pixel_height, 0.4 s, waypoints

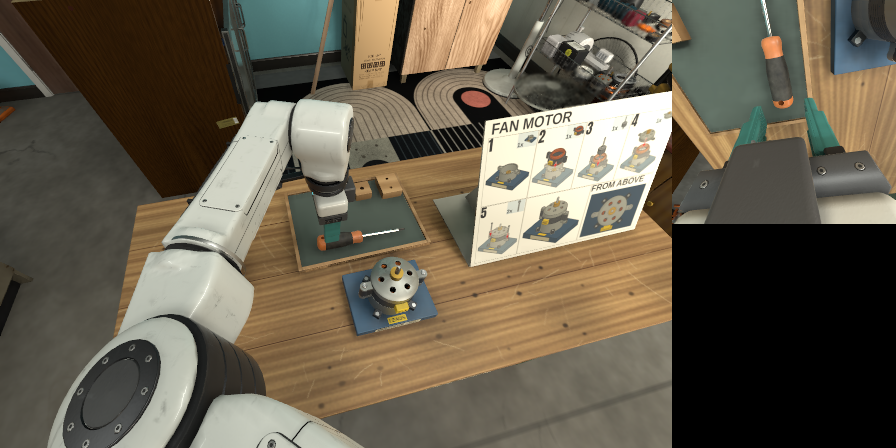R -15 480 325, 0 100 0, 23 0 -97, 48. Base. Head -12 56. Camera 577, 0 83 56, 100 0 0

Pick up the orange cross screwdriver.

R329229070500501500500 B500500500 E500500
